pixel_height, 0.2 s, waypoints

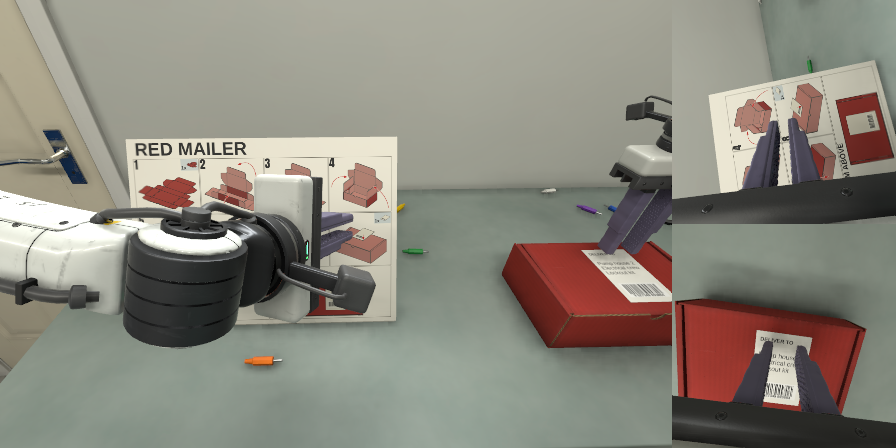R 474 334 402, 0 100 0, 100 0 2, 30. L 8 252 341, 37 45 81, -4 88 -47, 12. Base. Head 0 36. Camera 443, 0 59 81, 100 0 0

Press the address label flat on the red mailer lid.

R622256094500500500500 L341226191500499499500 B500500500
